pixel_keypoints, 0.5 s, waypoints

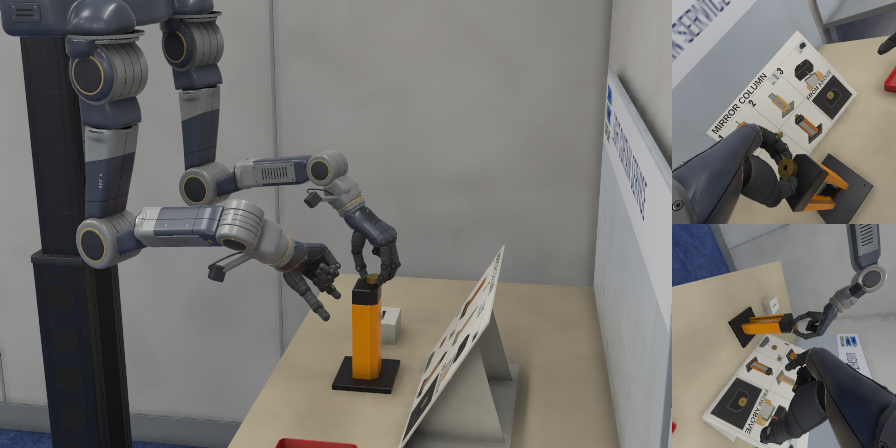R -11 137 1674, 64 77 10, 19 -28 94, 60, tips 15 -4 125, 15 98 125, 6 43 74, -10 41 66, -22 39 60. L 75 105 1923, 1 96 29, -86 -14 50, 22, tips 15 -28 124, 24 -66 125, 6 -65 125, -10 -42 56, -22 -42 51. Base. Camera 871, -1 -96 -29

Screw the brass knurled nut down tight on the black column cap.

R450537499488628499497604499t500501500i500500500m500500500r500500500l500500499 L536491500535573501537580498t501484496i499508498m500507497r500500500l500500500 B500500500
